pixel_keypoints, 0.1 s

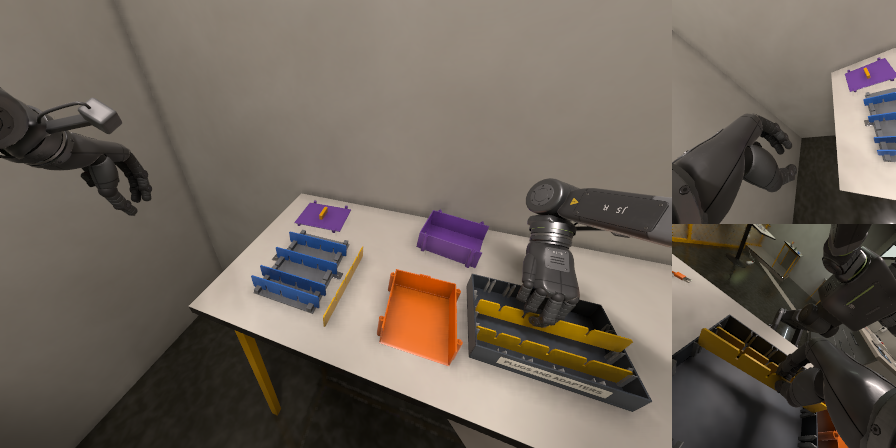R 381 175 475, -4 88 47, -37 43 -83, 0, tips 15 41 123, 23 52 126, 7 52 125, -10 40 61, -21 38 55. L -348 -39 439, 0 74 67, 15 67 -73, 23, tips 15 -28 124, 24 -65 125, 6 -65 125, -10 -40 66, -22 -39 60. Base. Camera 498, -1 -80 -60

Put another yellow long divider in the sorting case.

R730561500699632500702643500t506535479i495479489m498482489r500500500l501500500 L254364500t500500500i499500500m500500500l501500500 B500500500
